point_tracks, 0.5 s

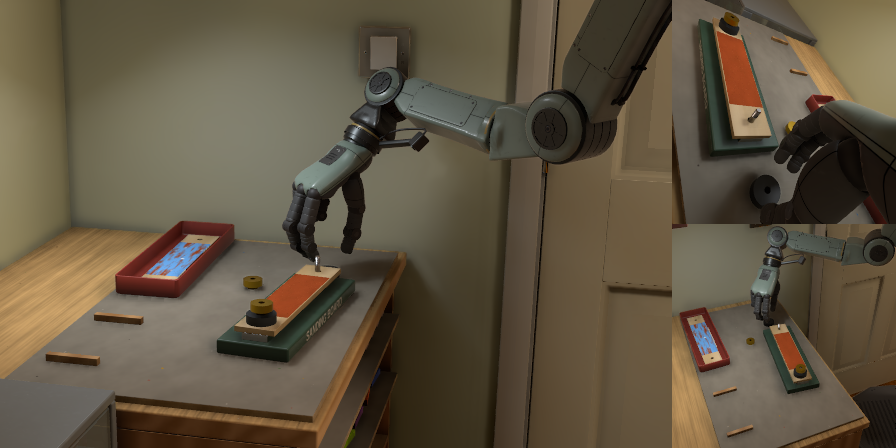R -12 35 1737, -2 96 27, -86 12 -49, 48, tips 19 23 148, 31 89 150, 8 90 150, -13 48 79. Camera 1407, 2 -96 -27
0: (329.1, 170.8, 1.705)
1: (345.9, 242.3, 1.753)
2: (308.8, 247.8, 1.720)
3: (0.019, 0.023, 0.148)
4: (0.031, 0.089, 0.150)
5: (0.008, 0.090, 0.150)
6: (-0.013, 0.048, 0.079)

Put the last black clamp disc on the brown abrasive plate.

0: (328.6, 182.4, 1.710)
1: (346.1, 253.4, 1.758)
2: (308.8, 259.3, 1.725)
3: (0.019, 0.022, 0.148)
5: (0.008, 0.089, 0.150)
